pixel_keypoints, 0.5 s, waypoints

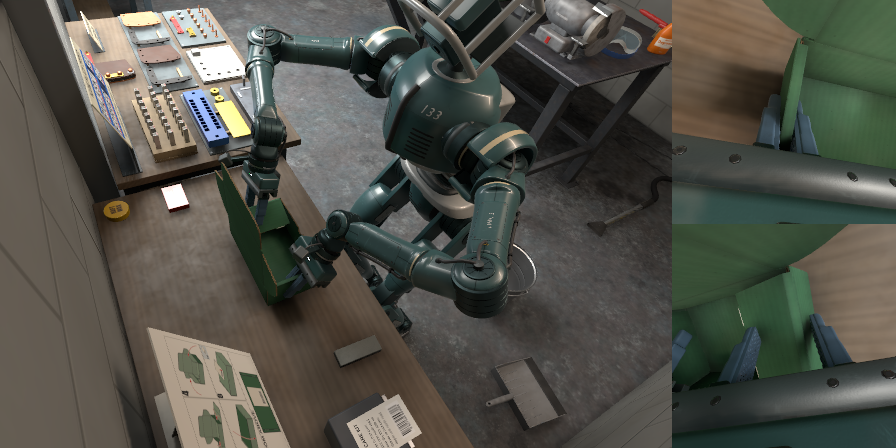R -202 -25 1029, -24 86 46, -51 -51 69, 54. L -109 148 949, -61 69 38, -49 -71 51, 9. Base. Camera 1647, 13 -63 -77

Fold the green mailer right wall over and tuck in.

R436438516420504532411480509 L482543502449590500453600505 B500500500
